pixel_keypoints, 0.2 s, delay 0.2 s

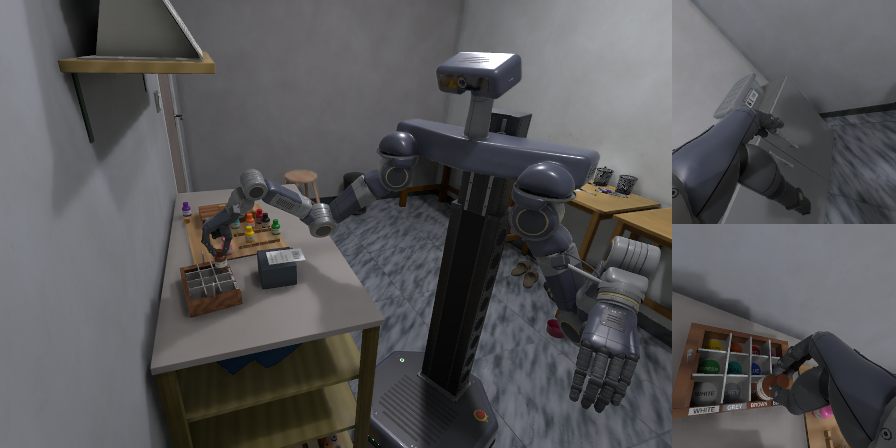R -350 80 1087, -3 90 43, -100 -4 1, 13, tips 15 32 124, 24 58 126, 6 62 125, -10 43 56, -22 42 51. L 428 271 636, -15 95 28, 57 -15 81, 96, tips 15 12 123, 21 -106 124, 4 -106 125, -13 -107 122, -28 -104 102. Base. Camera 680, 3 -90 -44

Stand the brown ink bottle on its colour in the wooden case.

R381491508387546507381545507t501512497i498492497m500493497r500500500l501500500 B500500500
